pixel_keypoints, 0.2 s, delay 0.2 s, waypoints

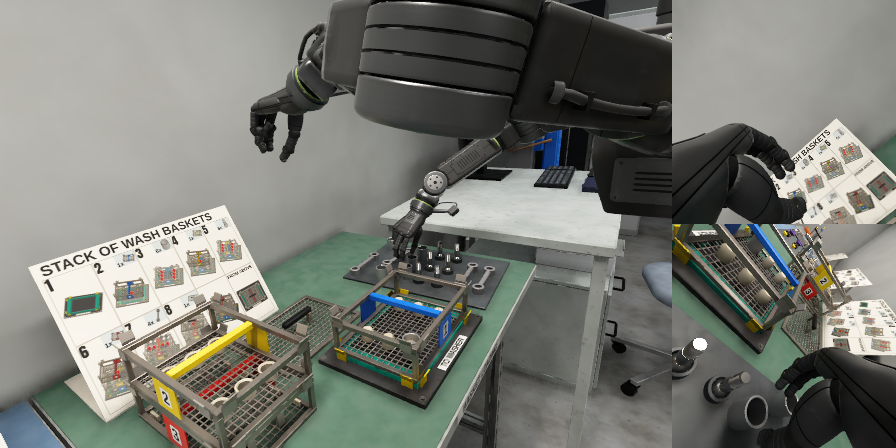R 196 81 1058, -7 89 45, -72 27 -64, 41, tips 13 13 105, 20 66 105, 6 66 105, -9 34 55, -18 33 50. L -100 -122 630, -23 83 51, 77 47 -43, 26, tips 13 -20 104, 20 -58 105, 6 -59 105, -9 -34 56, -18 -33 50. Base. Camera 502, -8 -95 -31

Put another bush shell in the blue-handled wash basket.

R575494504576546506561558502t500497500i500502500m500502500l500500500 L450277500450398498428380502t500500500i500500500m499500500r500500501l500500500 B500500500
